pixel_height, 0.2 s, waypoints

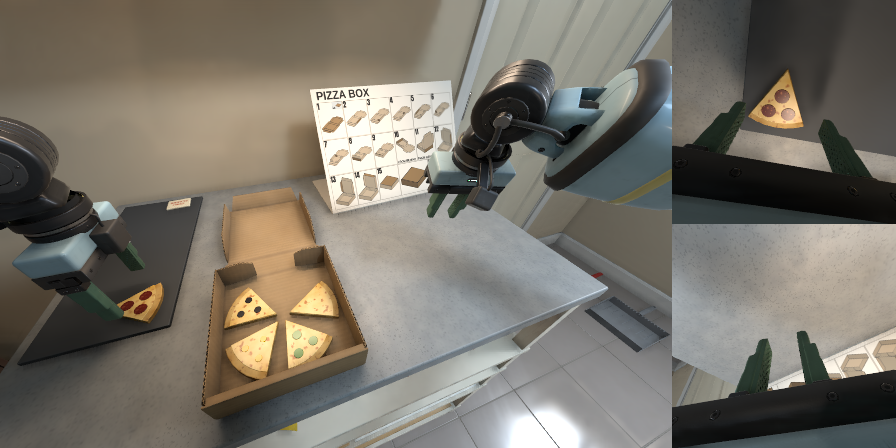R 204 257 359, 1 95 31, -100 -1 4, 30. L -332 302 219, 0 100 0, -28 0 96, 83. Base. Head 3 39. Camera 361, 0 63 78, 100 0 0

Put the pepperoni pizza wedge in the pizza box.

R442209103500500501500 L130296036 B500500500 E500500
